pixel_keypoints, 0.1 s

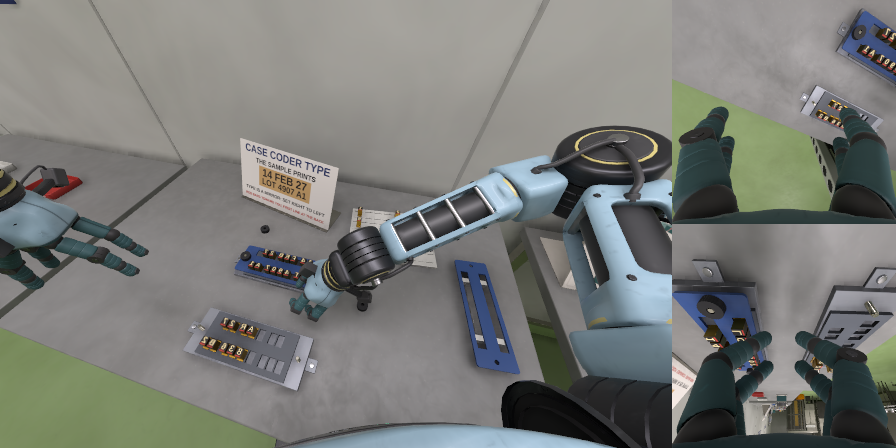R -67 155 483, -50 49 71, -22 72 -65, 24, tips 19 -20 131, 19 20 131, -19 20 131, -19 -20 131. L -390 65 353, 0 67 74, 99 -12 11, 112, tips 19 66 131, 19 -66 131, -19 -66 131, -19 66 131. Base. Camera 541, 0 -67 -74

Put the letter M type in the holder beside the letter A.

R524550566495570549492592561t500501500i500500500m500500500r500500500 L172479501299551501207569500 B500500500
